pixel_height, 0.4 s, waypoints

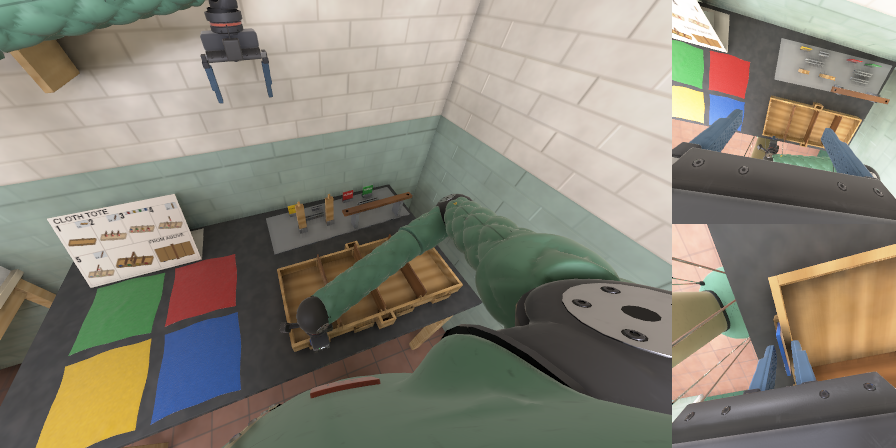R -55 787 205, 0 100 0, -33 0 95, 22. L -227 205 616, 0 100 0, 94 0 34, 110. Base. Head -20 48. Camera 863, 0 75 66, 100 0 0

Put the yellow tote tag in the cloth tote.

R316328135 L244093658500500500500
